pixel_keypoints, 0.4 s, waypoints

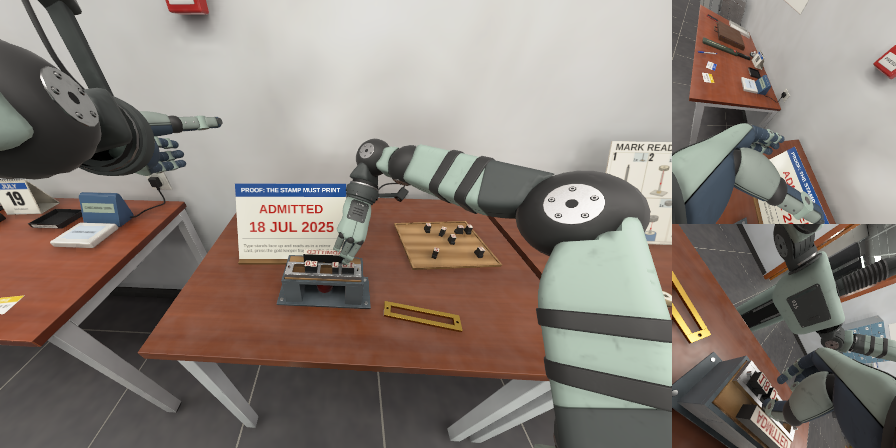R 22 63 470, -27 74 62, -17 59 -79, 14, tips 13 21 105, 13 58 105, 5 36 62, -8 34 55. L -200 -122 311, 38 -38 84, 87 -18 -47, 81, tips 13 10 103, 18 -89 104, 3 -89 105, -11 -90 102. Base. Camera 475, 0 -79 -61

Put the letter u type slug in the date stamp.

R562467502538519521530529542t500500500i500500500m500500500r500500500 L241377498379347499338386499 B500500500
